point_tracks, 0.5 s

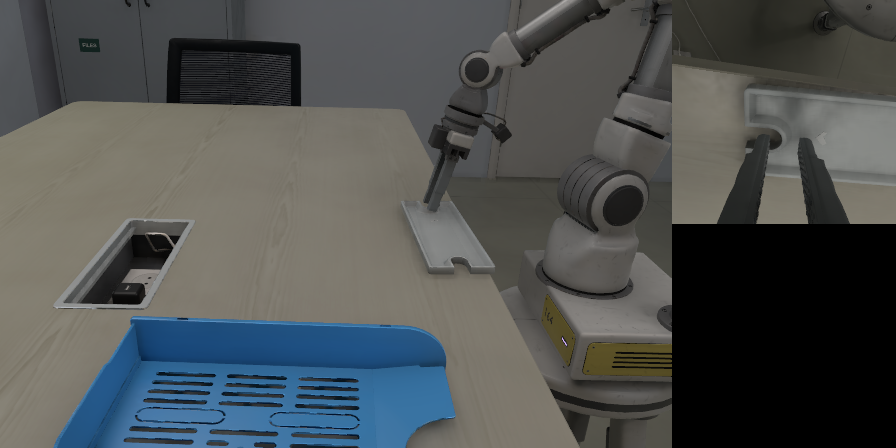R 175 -43 1053, -28 89 37, 5 40 -92, 26. Camera 401, 3 -92 -40
0: (454.0, 138.2, 1.009)
1: (428.1, 195.3, 1.074)
2: (433.3, 204.4, 1.032)

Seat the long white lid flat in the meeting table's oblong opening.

0: (453.1, 143.7, 1.013)
1: (427.6, 200.3, 1.078)
2: (432.7, 209.6, 1.036)
